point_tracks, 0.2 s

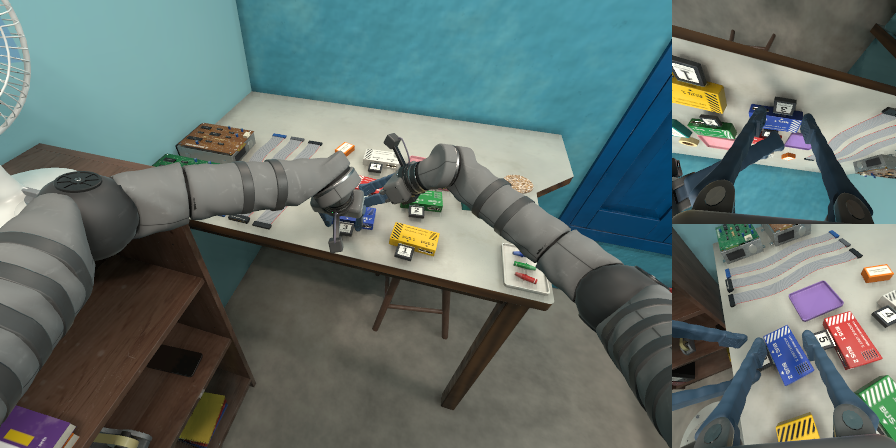R 56 -65 843, -65 17 74, 53 -60 60, 58. L 18 -7 810, 10 27 96, -98 -15 15, 56. Camera 1429, 0 -71 -71
0: (396.1, 183.7, 0.754)
1: (349.8, 205.3, 0.819)
2: (365.3, 187.8, 0.866)
10: (337.6, 203.5, 0.695)
11: (327.0, 217.6, 0.816)
12: (358.5, 222.4, 0.805)

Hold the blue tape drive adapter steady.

0: (395.2, 187.3, 0.762)
1: (349.5, 208.1, 0.828)
2: (365.1, 190.8, 0.875)
10: (337.7, 203.6, 0.695)
11: (327.8, 217.8, 0.815)
12: (357.7, 222.3, 0.805)
